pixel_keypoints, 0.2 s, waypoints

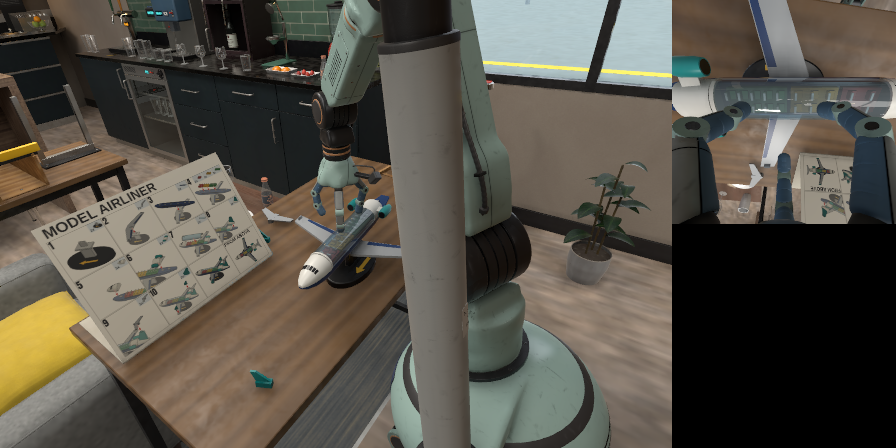R 10 -21 923, 5 84 55, -86 31 -39, 84, tips 0 -50 146, 43 25 146, -43 25 147. Base. Camera 631, -5 -84 -54

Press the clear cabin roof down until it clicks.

R499421505519480503484498506t500499500i500500500m500500500 B500500500
